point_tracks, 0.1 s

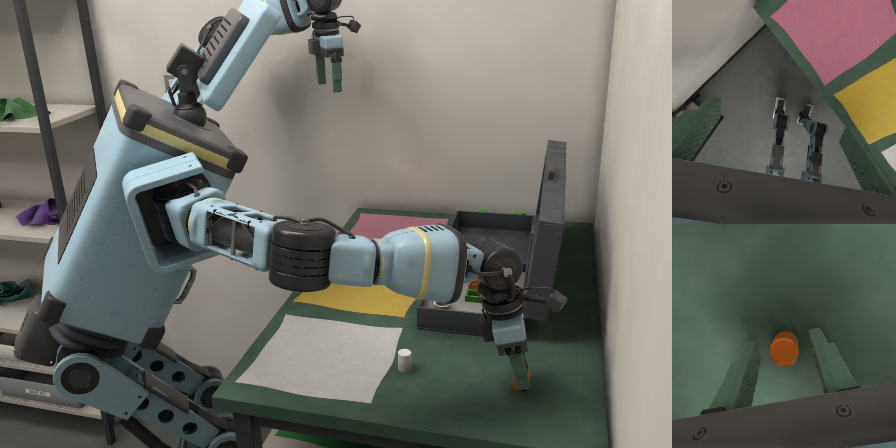R 314 251 1169, 30 90 31, -19 38 -91, 46. L -17 -358 1757, 5 92 38, 34 34 -88, 110. Base. Camera 718, -5 -93 -37
0: (504.9, 310.3, 1.131)
1: (519.7, 360.4, 1.199)
2: (521.9, 382.9, 1.139)
10: (325.6, 33.8, 1.712)
11: (337.0, 86.6, 1.700)
12: (320.1, 78.4, 1.814)
base: (0.000, 0.000, 0.000)

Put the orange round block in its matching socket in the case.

0: (504.9, 310.3, 1.131)
1: (519.8, 361.2, 1.196)
2: (521.8, 382.0, 1.141)
10: (325.5, 33.9, 1.711)
11: (337.0, 86.7, 1.700)
12: (320.1, 78.4, 1.814)
